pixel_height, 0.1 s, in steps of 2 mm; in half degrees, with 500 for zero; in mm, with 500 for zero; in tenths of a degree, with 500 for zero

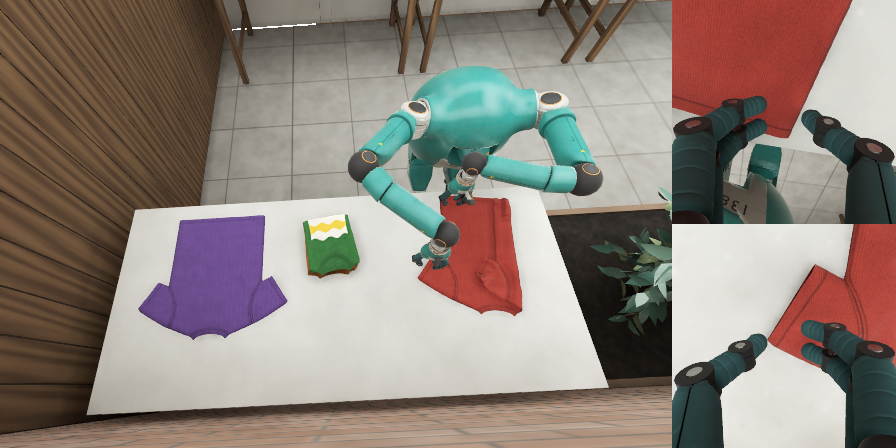R 269 1092 371, -1 100 -1, 100 1 -4, 30, tips 0 -24 146, 12 23 147, -12 23 147. L 387 1100 612, -2 100 0, -98 -2 -21, 31, tips 0 25 146, 12 -23 147, -12 -23 147. Base. Camera 1963, -3 90 43, 100 4 0

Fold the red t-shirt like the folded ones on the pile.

R426266432500502500501t500500500i500500500m500501500 L448197430500508500501t500500500i500500500m500500500 B500500500
